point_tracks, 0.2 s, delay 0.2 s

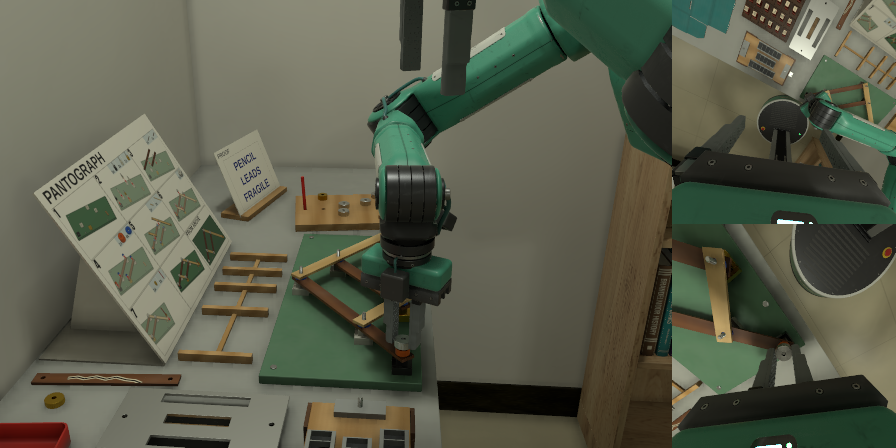R 92 153 927, 0 92 40, 87 20 -46, 23. L 91 -150 653, 1 92 40, -21 -39 90, 110. Base. Camera 1361, 0 -92 -40
0: (405.7, 256.1, 0.879)
1: (388.3, 330.4, 0.937)
2: (416.8, 338.9, 0.917)
10: (435.7, -67.1, 0.605)
11: (408.2, 56.8, 0.712)
12: (454.3, 81.6, 0.595)
base: (0.000, 0.000, 0.000)

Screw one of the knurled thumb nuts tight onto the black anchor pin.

0: (406.4, 257.4, 0.879)
1: (398.4, 328.9, 0.943)
2: (407.0, 342.6, 0.912)
10: (435.3, -66.9, 0.606)
11: (407.9, 57.0, 0.712)
12: (453.9, 81.7, 0.595)
